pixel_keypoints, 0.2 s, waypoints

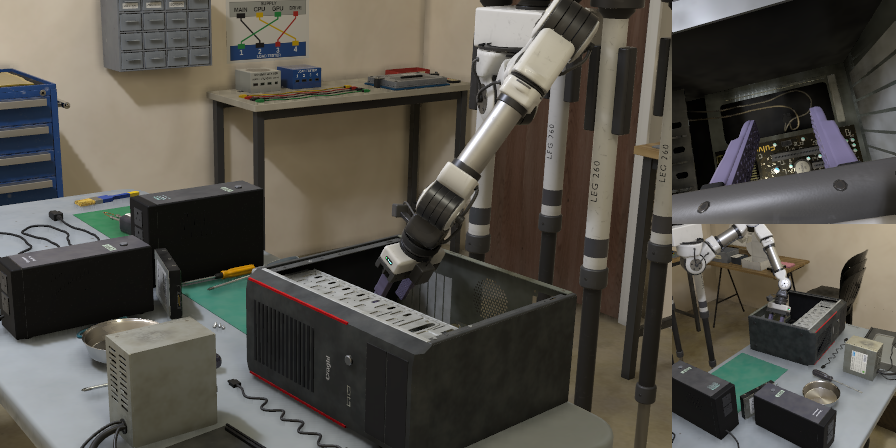R 97 128 1783, -34 71 62, 77 -17 61, 51. Base. Camera 731, 1 -96 -28

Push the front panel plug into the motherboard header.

R577561503542629510559622500 B500500500
